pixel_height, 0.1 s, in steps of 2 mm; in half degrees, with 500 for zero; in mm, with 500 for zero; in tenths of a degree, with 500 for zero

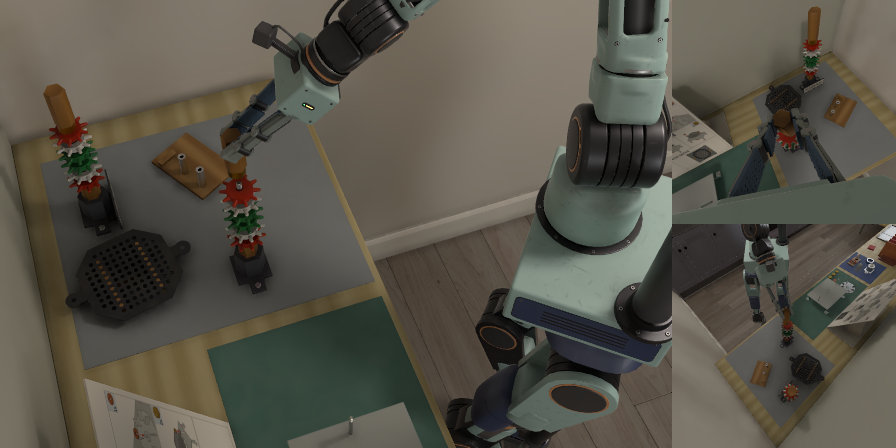R -140 986 818, -66 75 -6, -9 0 100, 26. Base. Camera 2111, 0 83 56, 100 0 0

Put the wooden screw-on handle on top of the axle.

R236144561500500500493
